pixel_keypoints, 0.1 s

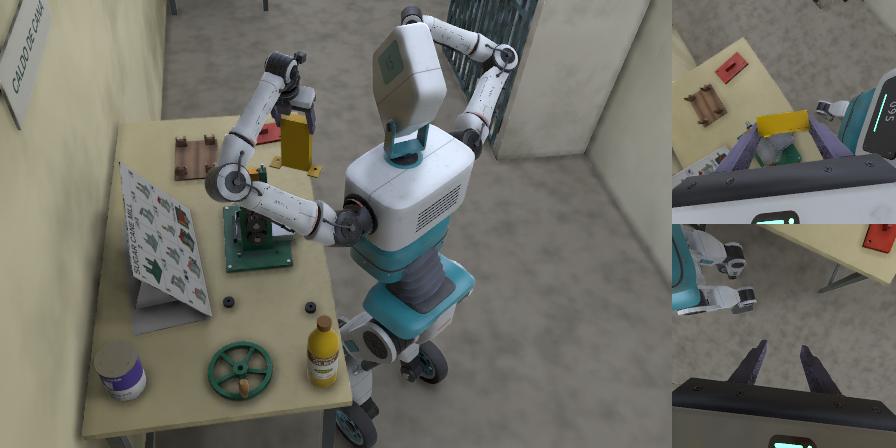R 208 -415 1981, -4 68 73, -38 -69 62, 62. L -109 -268 1679, 7 37 93, 96 24 -17, 82. Base. Camera 2251, 4 -68 -73

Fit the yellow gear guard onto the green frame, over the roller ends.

R568256500569316500558294500 L453315499476356500442345499 B500500568
